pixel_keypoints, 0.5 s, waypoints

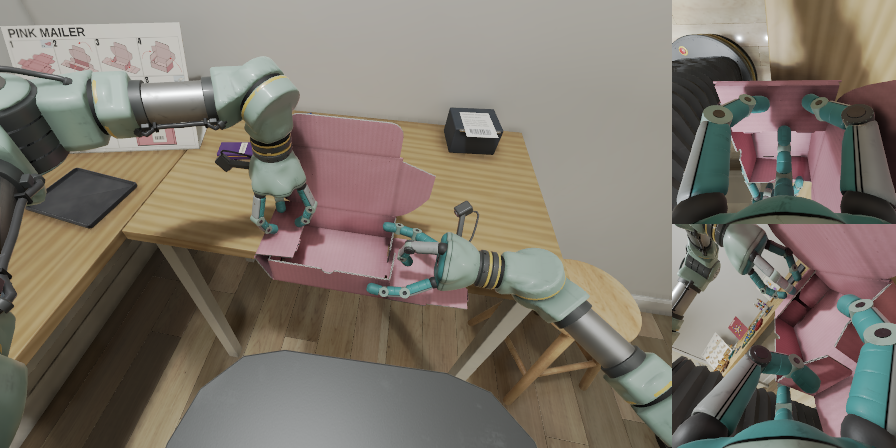R 82 43 561, -96 -18 20, 8 54 84, 95, tips 0 27 97, 65 31 146, -59 33 150. L -95 -11 612, 0 67 74, -31 -71 63, 41, tips 0 32 147, 23 -14 146, -23 -13 146. Base. Head 8 48. Camera 1339, 0 -67 -75

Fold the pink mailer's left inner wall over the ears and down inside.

R618560508548510507545562510t500500500i499515498m502500500 L432413498440475496446507500t500496500i501500500m499499500 B500500500
